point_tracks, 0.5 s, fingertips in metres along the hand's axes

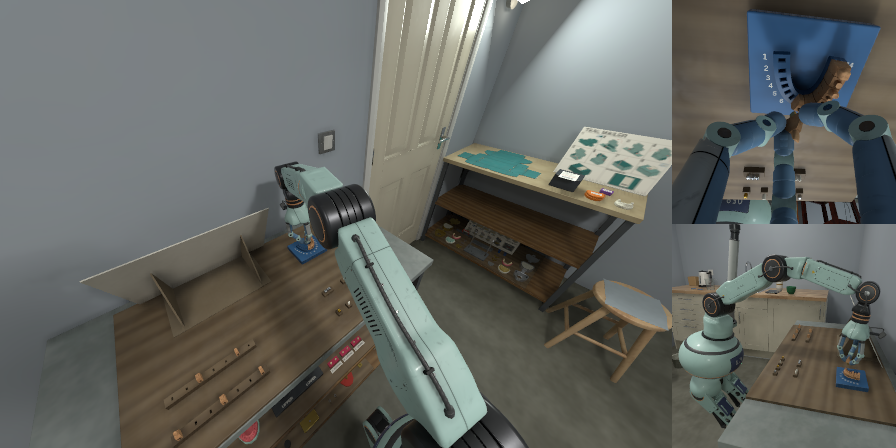R -119 59 831, 10 83 54, 96 -22 16, 11, tips 0 -7 147, 20 12 146, -8 5 147. Base. Camera 650, 0 -79 -61
0: (296.5, 210.9, 0.766)
1: (298.7, 239.7, 0.829)
2: (306.8, 237.8, 0.834)
3 thumb: (0.000, -0.007, 0.147)
4 index: (0.020, 0.012, 0.146)
5 middle: (-0.008, 0.005, 0.147)
base: (0.000, 0.000, 0.000)

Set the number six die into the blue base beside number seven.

0: (295.8, 211.9, 0.766)
1: (298.6, 240.3, 0.831)
2: (305.9, 238.5, 0.835)
3 thumb: (0.000, -0.006, 0.147)
4 index: (0.018, 0.011, 0.146)
5 middle: (-0.006, 0.004, 0.146)
